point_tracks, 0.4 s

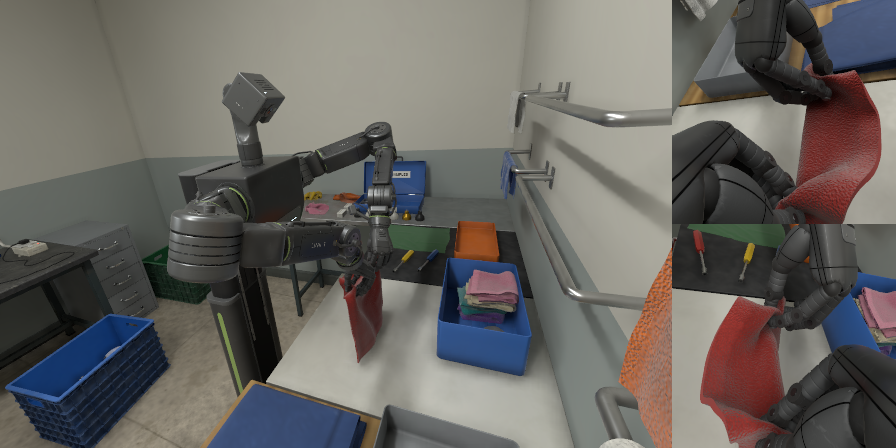R 43 164 803, -23 84 48, 83 -8 54, 3, tips 14 28 106, 21 41 105, 4 45 106, -11 39 103, -23 40 92. L 98 121 892, -21 85 48, -20 -51 83, 1, tips 12 -33 104, 17 -46 105, 4 -47 106, -11 -40 103, -23 -42 92. Base. Camera 1447, -9 -92 -38
0: (364.2, 248.9, 0.745)
1: (347.9, 286.9, 0.797)
2: (354.9, 285.2, 0.809)
3: (0.014, 0.028, 0.106)
4: (0.021, 0.041, 0.105)
5: (0.004, 0.045, 0.106)
6: (-0.011, 0.039, 0.103)
7: (-0.023, 0.040, 0.092)
10: (380.6, 230.0, 0.835)
11: (368.0, 262.8, 0.901)
12: (370.1, 267.4, 0.883)
13: (0.012, -0.033, 0.104)
14: (0.017, -0.046, 0.105)
15: (0.004, -0.047, 0.106)
16: (-0.011, -0.040, 0.103)
17: (-0.023, -0.042, 0.092)
base: (0.000, 0.000, 0.000)

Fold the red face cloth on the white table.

0: (366.1, 231.1, 0.737)
1: (349.1, 270.3, 0.789)
2: (354.9, 268.7, 0.801)
3: (0.015, 0.054, 0.096)
4: (0.016, 0.030, 0.100)
5: (0.004, 0.038, 0.102)
6: (-0.011, 0.038, 0.102)
10: (378.9, 214.5, 0.832)
11: (364.4, 247.8, 0.899)
12: (367.0, 252.0, 0.883)
13: (0.014, -0.049, 0.098)
14: (0.017, -0.037, 0.101)
15: (0.004, -0.041, 0.102)
17: (-0.023, -0.041, 0.092)
